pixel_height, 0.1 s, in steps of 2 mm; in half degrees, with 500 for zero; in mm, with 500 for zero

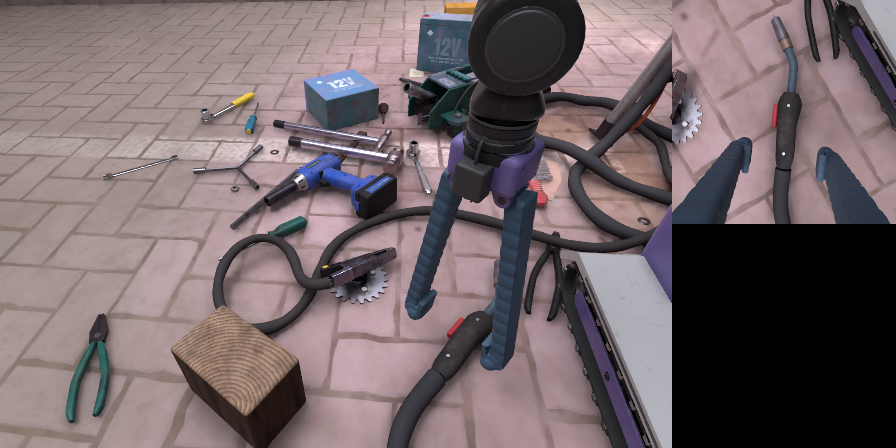R 153 525 373, 1 100 0, 71 -1 -70, 100. Camera 630, -3 65 76, 100 4 0

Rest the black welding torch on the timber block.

R453335041500498500464
